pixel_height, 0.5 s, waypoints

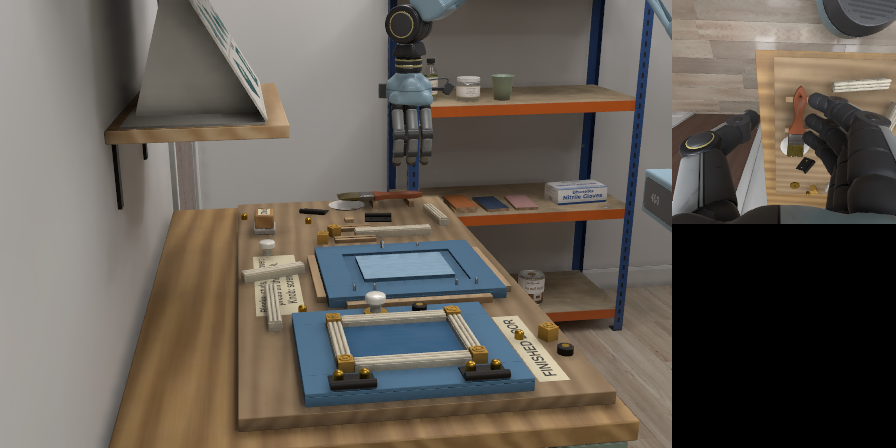R 155 376 1753, 0 100 0, 9 0 -100, 63, tips 0 -46 176, 30 40 178, 0 40 178, -30 40 178. Base. Camera 507, 0 30 95, 100 1 0

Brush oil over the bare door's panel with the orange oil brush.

R389176079500497500494t500505500i500499500m500499500r500499500 B500500500
